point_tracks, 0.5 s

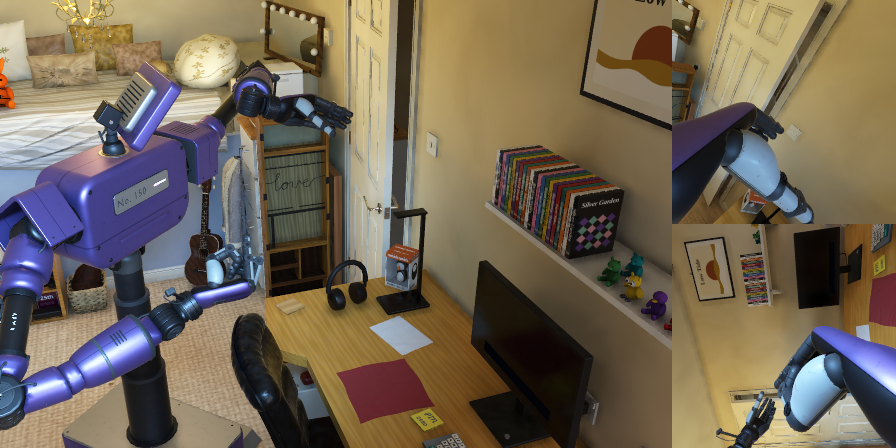R -278 51 2030, 22 -89 39, 96 28 9, 0, tips 37 77 140, 30 82 217, 11 76 130, -17 70 116, -39 68 104. L 11 -371 2443, 87 48 -7, -31 43 -85, 168, tips 26 18 216, 37 -182 218, 7 -183 219, -22 -184 213, -49 -181 180. Camera 2245, 0 -90 -44
0: (233.4, 275.8, 1.983)
1: (241.2, 238.8, 2.029)
2: (247.5, 240.6, 2.031)
3: (0.037, 0.077, 0.140)
4: (0.030, 0.082, 0.217)
5: (0.011, 0.076, 0.130)
6: (-0.017, 0.070, 0.116)
7: (-0.039, 0.068, 0.104)
10: (309.7, 107.1, 2.451)
11: (330.0, 130.3, 2.363)
12: (345.4, 115.1, 2.523)
13: (0.026, 0.018, 0.216)
14: (0.037, -0.182, 0.218)
15: (0.007, -0.183, 0.219)
16: (-0.022, -0.184, 0.213)
17: (-0.049, -0.181, 0.180)

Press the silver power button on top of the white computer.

0: (225.6, 278.6, 2.089)
1: (234.7, 241.5, 2.095)
2: (240.2, 243.3, 2.106)
4: (0.030, 0.084, 0.218)
10: (309.7, 107.1, 2.451)
11: (330.0, 130.2, 2.363)
12: (345.4, 115.1, 2.523)
